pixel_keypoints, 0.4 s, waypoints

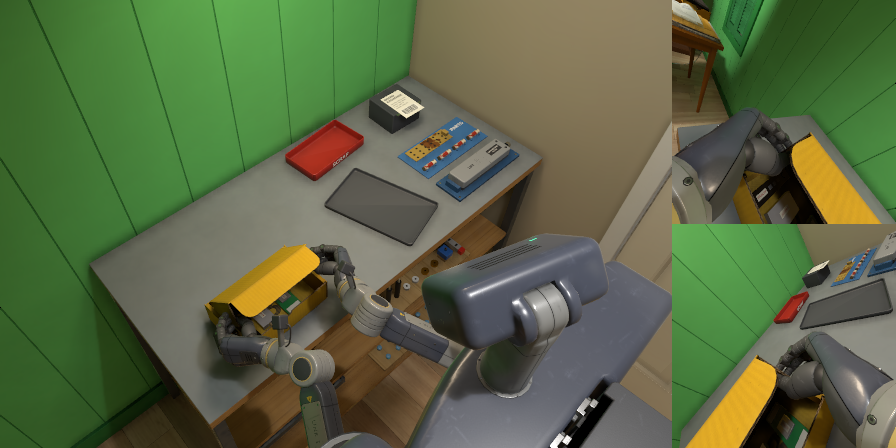R -64 79 1268, -86 -7 51, 41 -67 61, 0, tips 16 40 124, 21 55 125, 3 54 126, -13 53 121, -27 52 109. L -224 199 1170, -35 -46 82, 92 -33 21, 0, tips 17 -38 124, 21 -53 125, 4 -52 125, -12 -50 121, -28 -51 109. Base. Camera 1147, -1 -64 -77

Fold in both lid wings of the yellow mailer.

R517558501470554503472547499t499508498i499499500m501492496r500499499 L405693496399634497387641496t500503500i500497500m499496500r500496500l500497500 B500500500
